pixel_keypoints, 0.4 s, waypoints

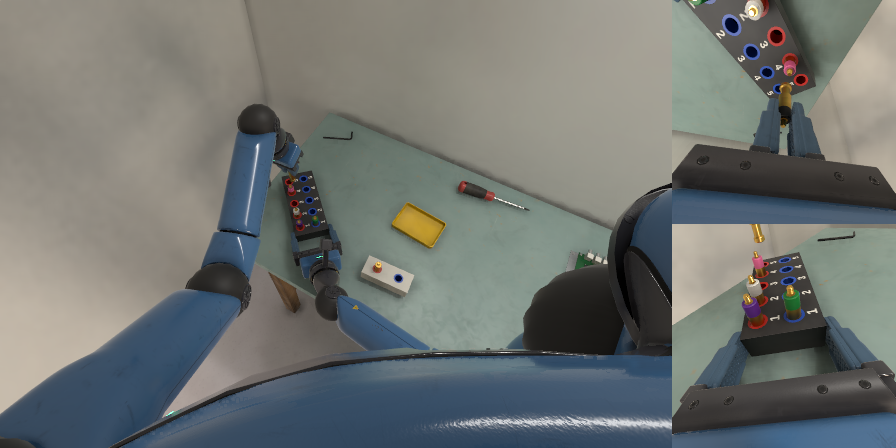R -62 28 876, -24 -63 74, 97 -23 12, 90. L -117 -144 848, 13 21 97, -91 -37 20, 15. Camera 803, 0 -48 -87

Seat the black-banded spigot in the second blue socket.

R485564500458521501494508500 L458421466466445469476450471
